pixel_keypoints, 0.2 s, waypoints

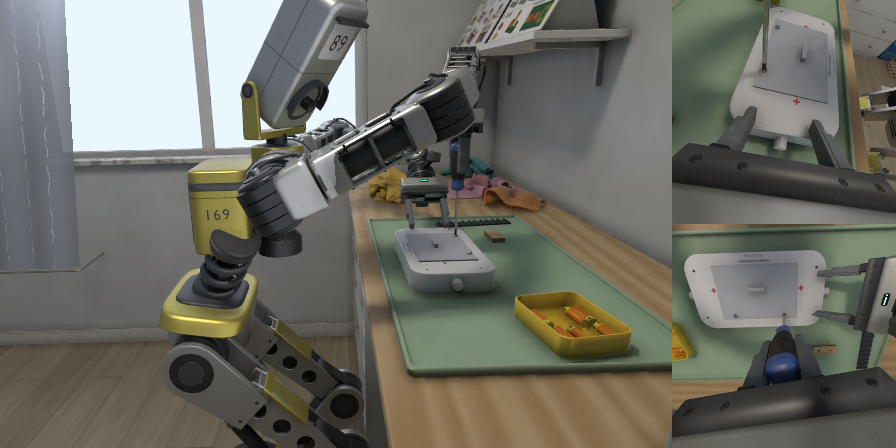R 259 -123 1068, 2 96 27, -21 -26 94, 29. L 219 -5 1188, 3 82 -57, -100 3 -2, 70. Base. Camera 383, -2 -96 -27

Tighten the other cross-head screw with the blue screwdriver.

R623329502621416515620414489 L584441501572502502610500502 B500500500
